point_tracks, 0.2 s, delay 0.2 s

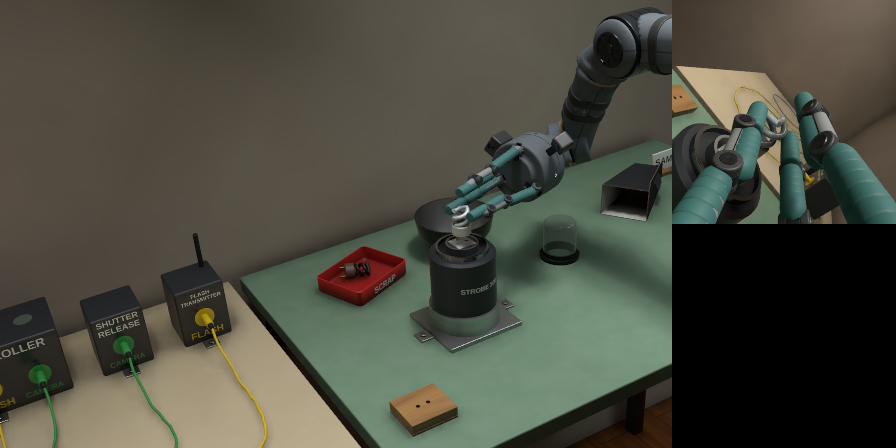R 188 -29 1200, -70 36 -62, -6 -89 -45, 29. Camera 1538, -10 -89 -45
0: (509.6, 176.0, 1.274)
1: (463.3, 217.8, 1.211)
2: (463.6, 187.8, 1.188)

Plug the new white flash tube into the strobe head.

0: (510.8, 177.7, 1.272)
1: (462.8, 217.2, 1.209)
2: (463.0, 192.1, 1.190)
